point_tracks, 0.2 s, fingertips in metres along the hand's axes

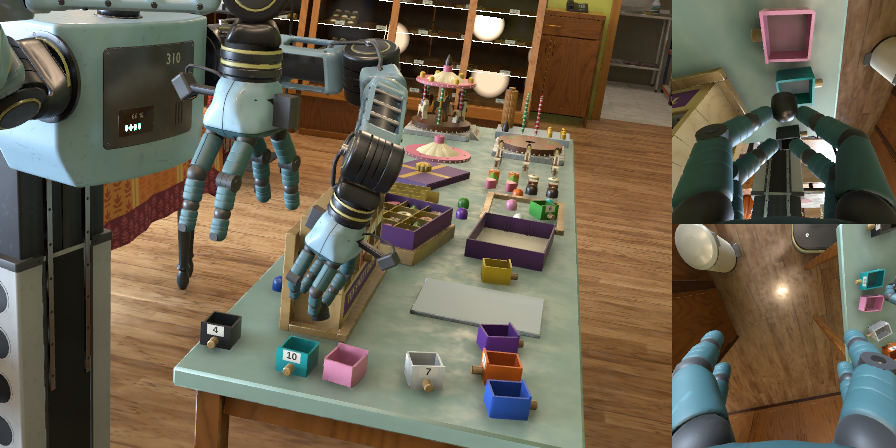R -95 -17 866, -9 94 32, 49 -24 84, 112, tips 19 -66 131, 19 66 131, -19 66 131, -19 -66 131. L -35 101 1194, -37 82 44, -46 25 -86, 20, tips 19 19 131, 19 -18 131, -19 -13 129, -19 13 129. Base. Camera 582, 9 -94 -32
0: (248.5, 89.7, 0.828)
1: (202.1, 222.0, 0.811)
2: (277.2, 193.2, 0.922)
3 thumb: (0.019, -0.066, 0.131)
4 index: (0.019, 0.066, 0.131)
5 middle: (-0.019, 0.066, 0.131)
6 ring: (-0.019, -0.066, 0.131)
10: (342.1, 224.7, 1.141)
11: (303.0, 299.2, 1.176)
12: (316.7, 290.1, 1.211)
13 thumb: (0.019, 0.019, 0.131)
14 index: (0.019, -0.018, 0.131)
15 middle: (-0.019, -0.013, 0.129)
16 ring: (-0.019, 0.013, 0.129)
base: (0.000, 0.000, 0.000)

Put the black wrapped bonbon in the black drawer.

0: (248.5, 89.7, 0.828)
1: (202.0, 221.9, 0.811)
2: (277.1, 193.2, 0.922)
10: (307.8, 226.5, 1.141)
11: (275.9, 290.8, 1.204)
12: (290.8, 287.8, 1.219)
13 thumb: (0.019, 0.015, 0.130)
14 index: (0.019, -0.012, 0.129)
